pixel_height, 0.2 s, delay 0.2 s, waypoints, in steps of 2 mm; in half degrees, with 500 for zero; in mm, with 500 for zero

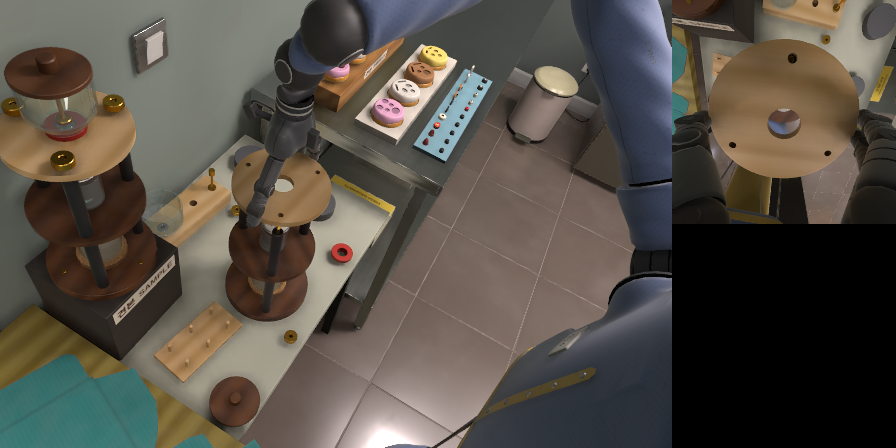R 29 708 652, 0 100 1, 43 -1 90, 152, tips 0 -103 170, 15 101 171, -15 101 171. Camera 1816, 14 77 62, 98 -18 0

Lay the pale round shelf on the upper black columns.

R280190542500501500500t500518508i500483507m500486506
